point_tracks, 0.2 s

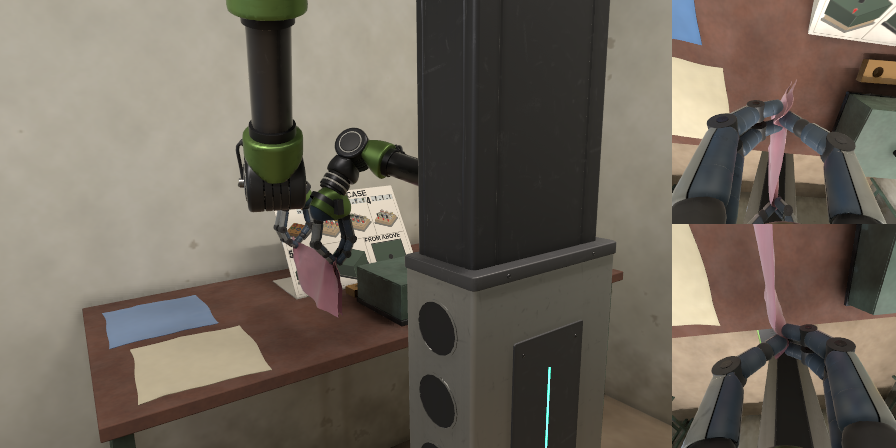R -4 73 1058, 7 97 21, 87 -17 46, 0, tips 0 -5 142, 12 6 145, -12 7 145. L -99 44 1226, 2 98 19, 87 -11 47, 0, tips 0 3 141, 12 -9 144, -12 -7 144. Base. Camera 474, -4 -98 -20
0: (329.0, 202.2, 1.032)
1: (329.1, 258.0, 1.053)
2: (337.2, 256.2, 1.062)
3: (0.000, -0.005, 0.142)
4: (0.012, 0.006, 0.145)
5: (-0.012, 0.007, 0.145)
10: (293.5, 192.9, 1.203)
11: (298.7, 240.3, 1.230)
12: (291.4, 241.3, 1.221)
13: (0.000, 0.003, 0.141)
14: (0.012, -0.009, 0.144)
15: (-0.012, -0.007, 0.144)
base: (0.000, 0.000, 0.000)

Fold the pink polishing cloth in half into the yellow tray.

0: (327.7, 184.6, 1.025)
1: (328.0, 241.2, 1.046)
2: (336.2, 239.5, 1.055)
3: (0.000, 0.013, 0.131)
4: (0.012, -0.009, 0.137)
5: (-0.012, -0.009, 0.137)
10: (292.3, 177.5, 1.196)
11: (297.6, 225.5, 1.223)
12: (290.2, 226.4, 1.213)
13: (0.000, -0.012, 0.132)
14: (0.012, 0.003, 0.138)
15: (-0.012, 0.009, 0.137)
